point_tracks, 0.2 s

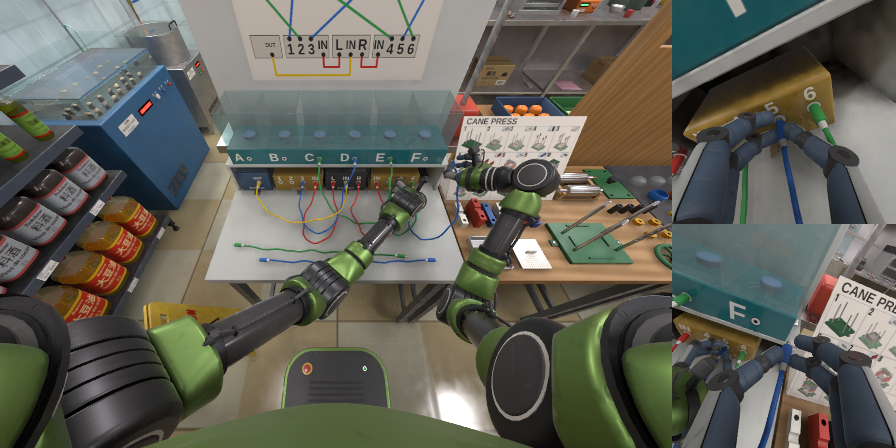R 372 -187 703, -3 -51 86, 90 -38 -20, 8, tips 0 -9 145, 12 20 147, -12 11 145. L 260 -148 866, -3 -53 85, 88 39 27, 7, tips 0 8 145, 12 -19 146, -12 -12 146. Base. Head 0 55. Camera 1503, 0 -57 -82
0: (475.4, 176.0, 0.599)
1: (449.3, 165.3, 0.705)
2: (458.1, 161.5, 0.700)
3: (0.000, -0.009, 0.145)
4: (0.012, 0.020, 0.147)
5: (-0.012, 0.011, 0.145)
10: (412.2, 198.2, 0.765)
11: (405.0, 186.2, 0.870)
12: (399.5, 183.2, 0.863)
13: (0.000, 0.008, 0.145)
14: (0.012, -0.019, 0.146)
15: (-0.012, -0.012, 0.146)
base: (0.000, 0.000, 0.000)
head: (-0.002, 0.958)

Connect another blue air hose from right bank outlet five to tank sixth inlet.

0: (475.1, 175.9, 0.600)
1: (450.2, 164.7, 0.705)
2: (456.6, 161.9, 0.701)
3: (0.000, 0.001, 0.140)
4: (0.012, 0.019, 0.147)
5: (-0.012, -0.008, 0.136)
10: (410.8, 198.0, 0.764)
11: (403.8, 185.5, 0.868)
12: (399.5, 183.5, 0.864)
13: (0.000, -0.003, 0.140)
15: (-0.012, 0.007, 0.137)
